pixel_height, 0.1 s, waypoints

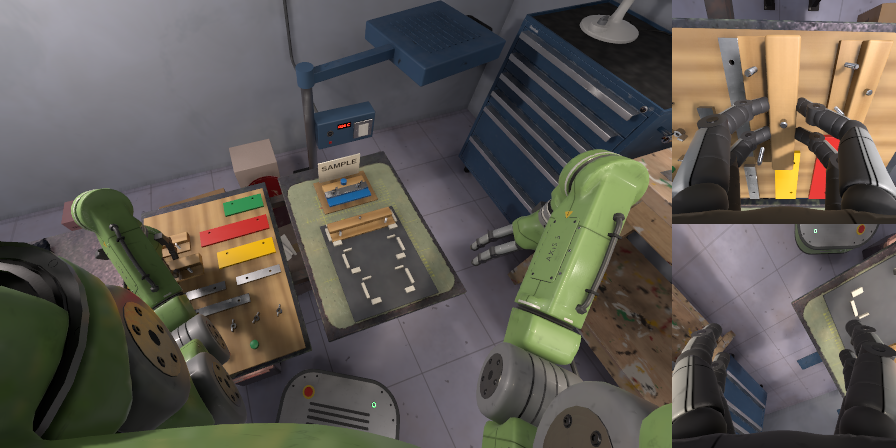R 375 579 274, 0 100 0, -99 0 17, 126, tips 18 -74 147, 18 74 147, -18 74 147, -18 -74 147. L -429 707 314, 0 100 1, -32 -1 95, 23, tips 19 18 146, 18 -21 146, -18 -21 146, -18 19 146. Base. Camera 783, 0 85 53, 100 0 0

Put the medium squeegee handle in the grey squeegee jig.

R512258204500500500500 L203253094500500500485t500471485i500539478m500539478r500464480 B500500500
